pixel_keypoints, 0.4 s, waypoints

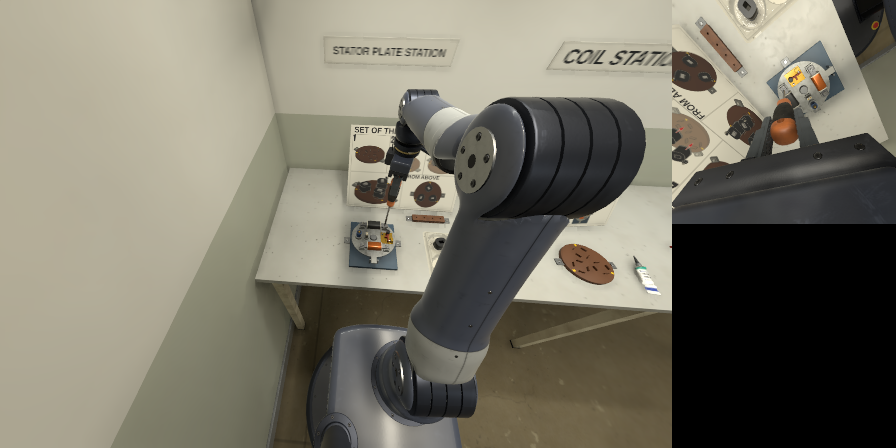R 173 -107 649, -1 62 79, -40 72 -57, 31. Base. Head 6 53. Camera 1531, 0 -61 -79

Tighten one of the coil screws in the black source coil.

R569389498559440484558446511 B500500500 E500500
